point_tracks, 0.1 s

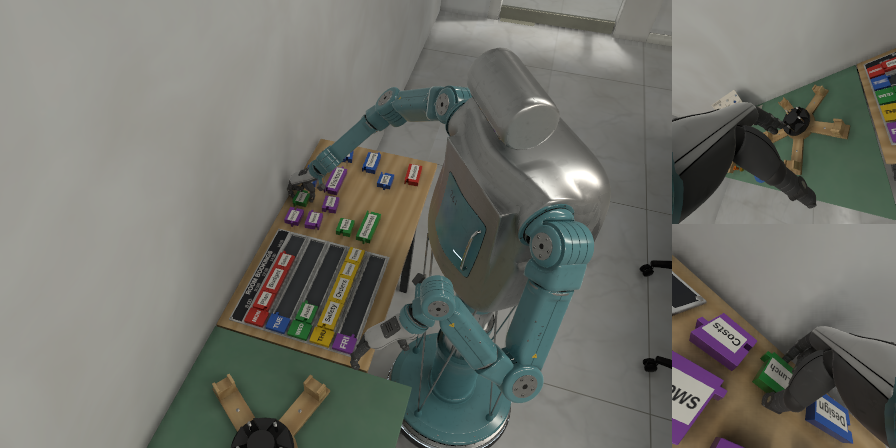R -121 -95 2003, 2 67 74, -94 -23 23, 35, tips 15 12 124, 15 81 126, 7 44 74. L 99 287 1251, 2 66 75, 96 -22 18, 96, tips 15 12 123, 21 -106 124, 4 -106 125. Base. Camera 1450, -2 -66 -75
0: (298.6, 171.1, 1.914)
1: (308.1, 197.8, 1.996)
2: (293.6, 194.3, 2.009)
3: (0.015, 0.012, 0.124)
4: (0.015, 0.081, 0.126)
5: (0.007, 0.044, 0.074)
10: (382.1, 324.0, 1.161)
11: (404.1, 345.9, 1.261)
12: (354.7, 359.8, 1.240)
13: (0.015, 0.012, 0.123)
14: (0.021, -0.106, 0.124)
15: (0.004, -0.106, 0.125)
base: (0.000, 0.000, 0.000)

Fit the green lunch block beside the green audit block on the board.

0: (298.7, 171.1, 1.914)
1: (307.2, 197.6, 1.997)
2: (294.6, 194.5, 2.009)
3: (0.015, 0.017, 0.124)
4: (0.015, 0.076, 0.126)
